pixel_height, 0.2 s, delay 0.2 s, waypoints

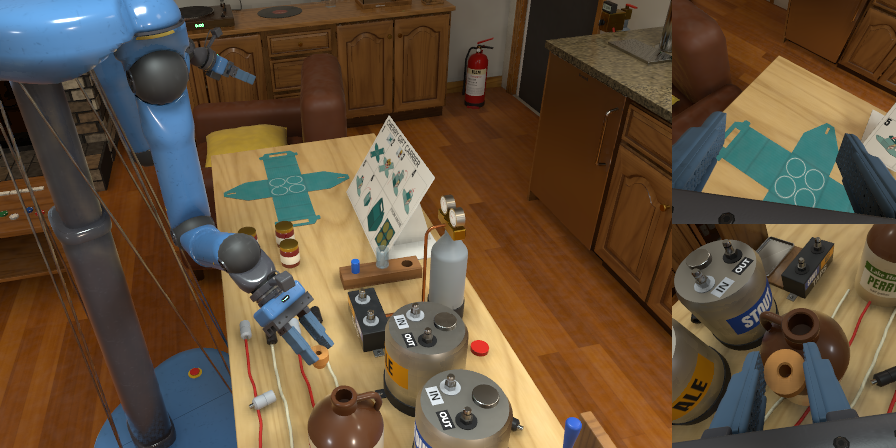R -69 782 762, 61 65 -46, -60 0 -80, 33. L -331 657 1855, 65 57 50, 60 1 -80, 94. Base. Camera 1051, -3 56 83, 100 5 0

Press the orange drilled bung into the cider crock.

R334365269500498500498 L242074394499500500500 B500500500
